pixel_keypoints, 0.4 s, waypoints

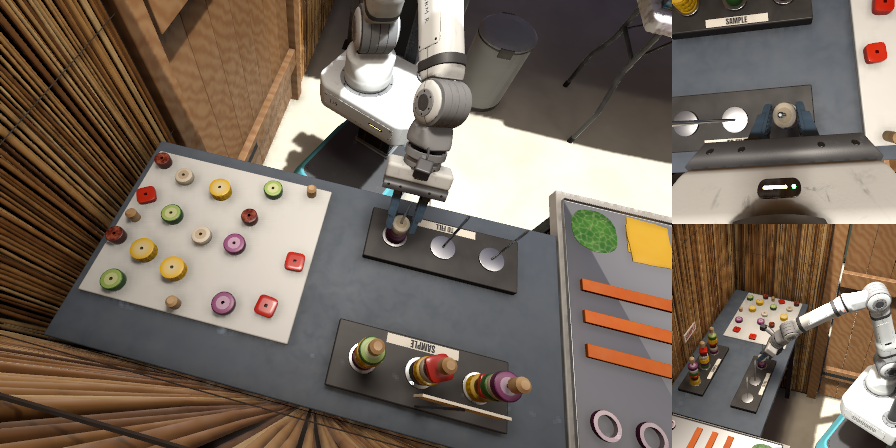R 124 0 662, -18 84 52, -97 -24 5, 33. Camera 665, 6 -45 -89

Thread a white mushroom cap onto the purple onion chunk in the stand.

R580423536579512532545500533
